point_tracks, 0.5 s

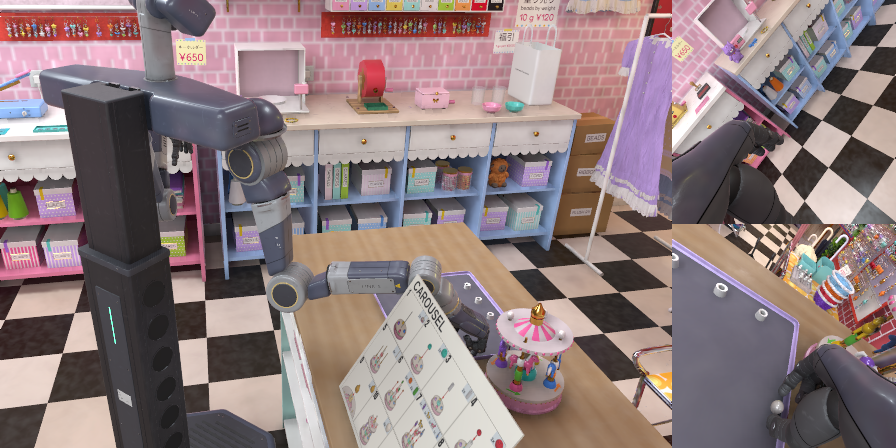R 293 288 1330, -2 90 44, 100 0 5, 12, tips 15 28 124, 15 66 126, 6 43 75, -10 40 66, -21 39 60. L -484 -214 1847, -3 90 44, -16 43 -89, 96, tips 15 12 123, 21 -106 124, 4 -106 125, -13 -107 122, -28 -104 102. Base. Camera 858, 3 -90 -44
0: (471.1, 306.0, 1.276)
1: (457.4, 350.2, 1.329)
2: (471.3, 350.1, 1.330)
3: (0.015, 0.028, 0.124)
4: (0.015, 0.066, 0.126)
5: (0.006, 0.043, 0.075)
6: (-0.010, 0.040, 0.066)
7: (-0.021, 0.039, 0.060)
10: (177.5, 117.6, 1.795)
11: (173.5, 161.0, 1.796)
12: (188.1, 149.0, 1.899)
13: (0.015, 0.012, 0.123)
14: (0.021, -0.106, 0.124)
15: (0.004, -0.106, 0.125)
16: (-0.013, -0.107, 0.122)
17: (-0.028, -0.104, 0.102)
base: (0.000, 0.000, 0.000)

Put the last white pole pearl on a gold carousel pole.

0: (471.0, 306.7, 1.277)
1: (459.7, 350.8, 1.330)
2: (468.5, 350.8, 1.331)
3: (0.015, 0.036, 0.124)
4: (0.016, 0.055, 0.125)
6: (-0.010, 0.040, 0.067)
10: (177.6, 117.5, 1.794)
11: (173.6, 161.0, 1.795)
12: (188.2, 149.0, 1.898)
